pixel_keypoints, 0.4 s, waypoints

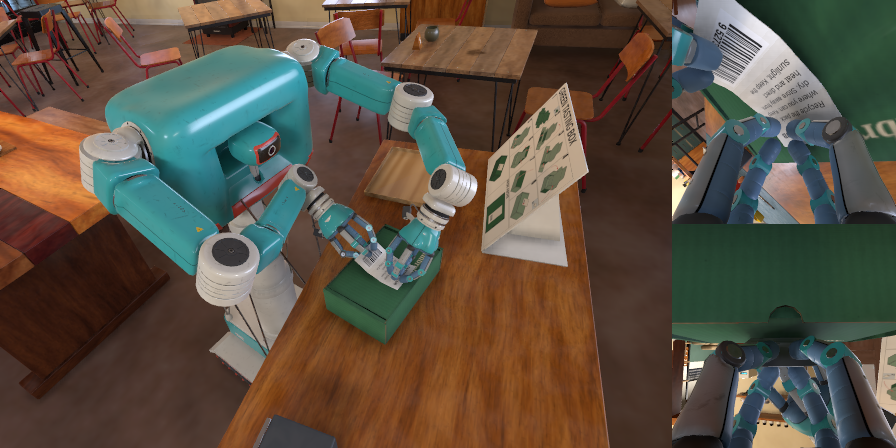R 69 59 846, 72 69 -1, 68 -71 -19, 16, tips 0 -15 123, 15 0 123, 0 14 123, -15 0 123. L 131 104 807, -44 83 34, 45 -13 89, 12, tips 0 12 121, 13 0 123, 0 -13 123, -14 0 124. Base. Camera 719, -8 -74 -67

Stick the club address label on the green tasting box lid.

R484475507516540508529520506t500499500i500500500m500500500r500500500 L589508514565571530556582501t500529507i500500500r481500505
